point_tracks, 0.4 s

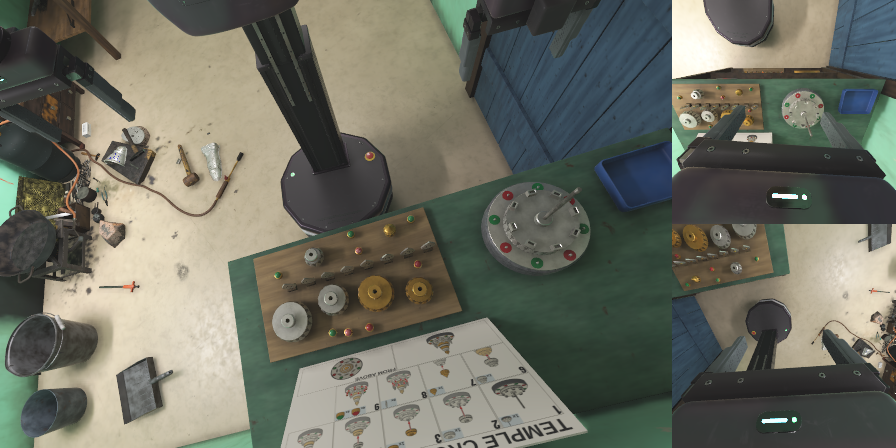R -347 -143 464, 19 31 93, -97 21 13, 110. L 236 -223 446, 19 31 93, 97 -21 -13, 110. Base. Camera 778, -19 -31 -93
0: (-13.4, 53.0, 0.352)
1: (128.1, 108.7, 0.456)
2: (46.7, 131.8, 0.473)
10: (547.0, -35.8, 0.334)
11: (561.7, 43.2, 0.438)
12: (461.3, 69.6, 0.454)
base: (0.000, 0.000, 0.000)

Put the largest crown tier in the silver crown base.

0: (-13.0, 52.8, 0.352)
1: (128.5, 108.5, 0.456)
2: (47.1, 131.6, 0.472)
10: (547.7, -35.7, 0.334)
11: (562.3, 43.3, 0.438)
12: (461.8, 69.7, 0.454)
base: (0.065, 0.011, 0.068)
